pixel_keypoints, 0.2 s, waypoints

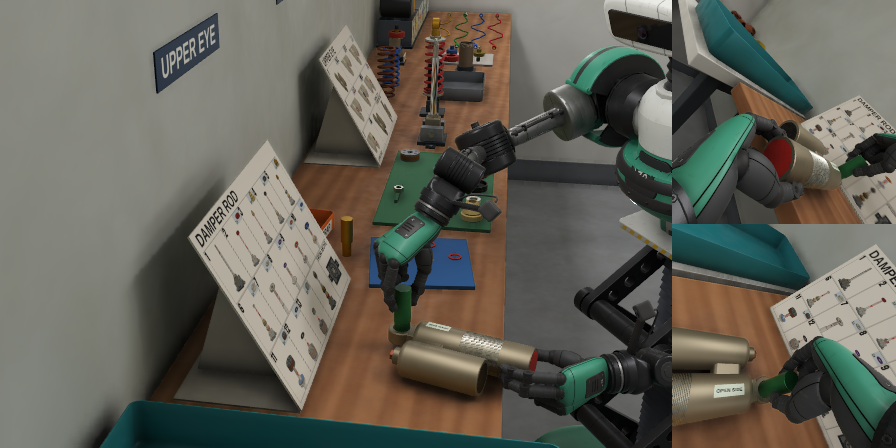R 105 120 1427, -2 91 41, -86 19 -48, 10, tips 17 30 124, 16 65 125, 7 45 62, -10 43 56, -22 42 51. L 268 213 1369, -90 -14 42, 44 -35 82, 49, tips 15 -11 125, 24 -76 125, 8 -74 125, -10 -43 56, -22 -42 51. Base. Camera 767, 0 -92 -40

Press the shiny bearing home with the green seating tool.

R579483502580585501570589504t501517495i502480494m500500500r500499500l500500500 L754735501679696497669722506t503456487i497524494m499519494r500500500l501501501 B500500500
